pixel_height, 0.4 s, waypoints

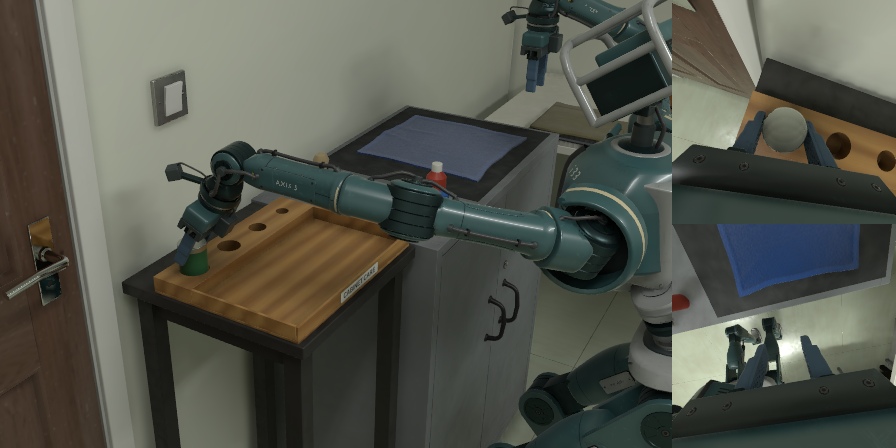R 444 548 1779, 0 100 0, 52 0 85, 46. L -254 698 1278, -44 88 20, 43 1 90, 51. Base. Camera 767, 0 45 89, 100 0 0

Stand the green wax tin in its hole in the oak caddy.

R534082218500500500500 L191253059500500500490 B500500500
